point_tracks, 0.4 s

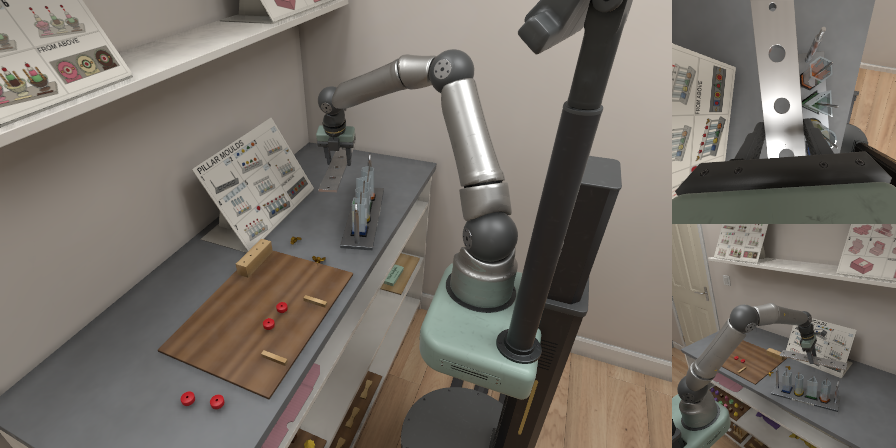R 10 -201 1433, 10 65 75, 98 7 -20, 54. Camera 1671, -5 -82 -57
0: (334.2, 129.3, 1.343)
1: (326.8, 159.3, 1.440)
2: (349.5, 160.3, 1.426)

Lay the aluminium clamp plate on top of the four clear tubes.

0: (339.2, 119.9, 1.395)
1: (332.9, 149.3, 1.492)
2: (351.9, 150.2, 1.480)
